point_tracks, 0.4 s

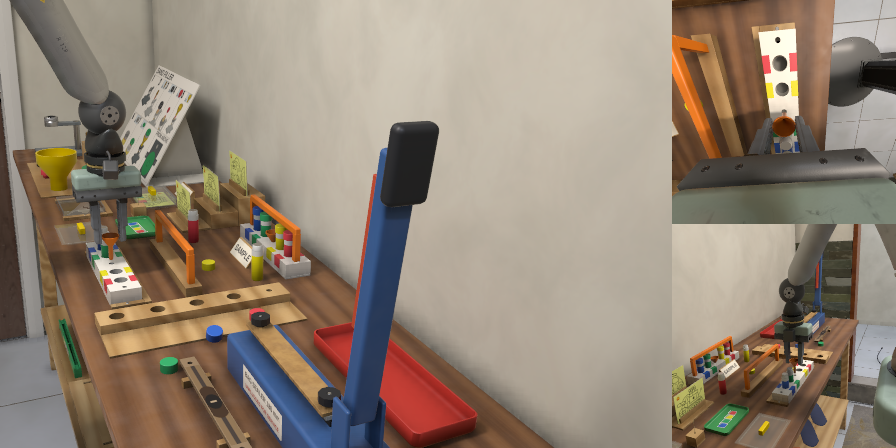R -408 20 1262, -5 94 32, -88 11 -46, 31. Base. Camera 537, 5 -94 -33
0: (105.1, 169.7, 1.223)
1: (123.5, 232.4, 1.274)
2: (94.4, 235.8, 1.250)
base: (0.000, 0.000, 0.000)

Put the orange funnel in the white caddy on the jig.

0: (104.5, 174.0, 1.227)
1: (122.4, 236.7, 1.275)
2: (96.1, 240.0, 1.254)
